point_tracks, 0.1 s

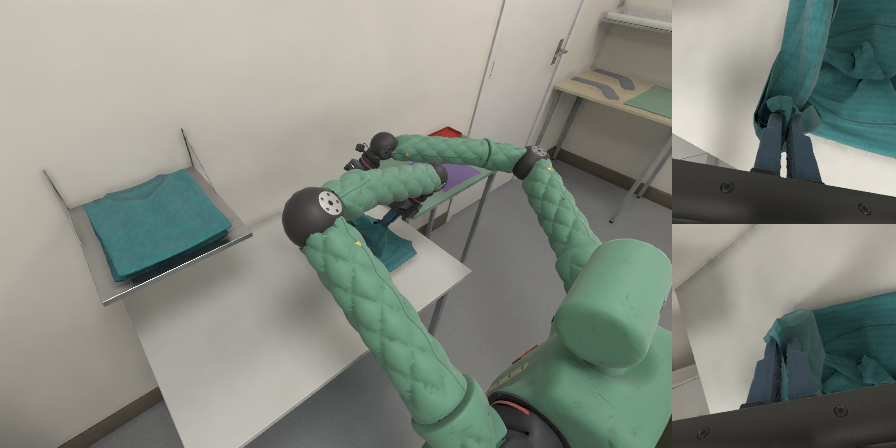R 27 -115 1266, -60 64 49, 67 6 74, 8. L 150 -1 1147, -60 64 48, 66 6 75, 7. Base. Camera 990, 0 -74 -67
0: (365.0, 164.8, 1.208)
1: (340.2, 189.1, 1.256)
2: (345.4, 190.1, 1.277)
10: (409.7, 196.9, 1.089)
11: (385.3, 222.9, 1.157)
12: (380.5, 222.4, 1.137)
base: (0.000, 0.000, 0.000)

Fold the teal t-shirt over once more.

0: (370.4, 167.7, 1.235)
1: (345.6, 191.2, 1.281)
2: (350.4, 192.2, 1.301)
10: (414.5, 199.4, 1.115)
11: (389.9, 224.6, 1.181)
12: (385.4, 224.0, 1.162)
